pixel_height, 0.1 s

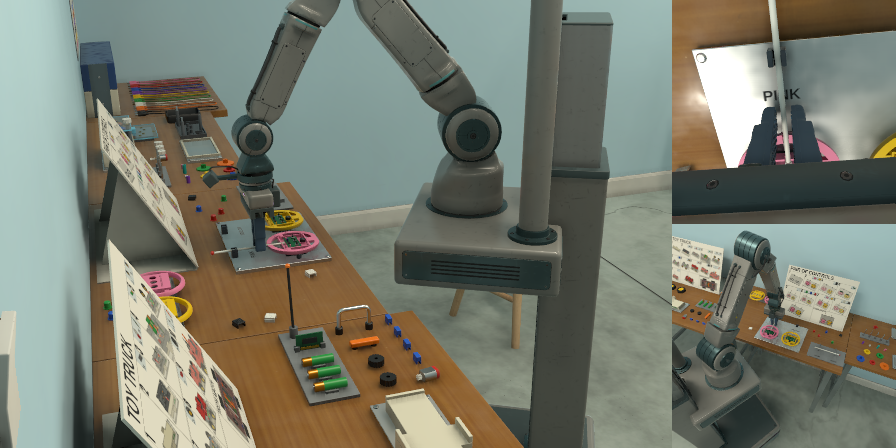R -173 644 1532, 0 100 0, -28 0 96, 12. Base. Camera 674, -1 37 93, 100 3 0

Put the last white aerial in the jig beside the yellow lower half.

R258240035500500500506
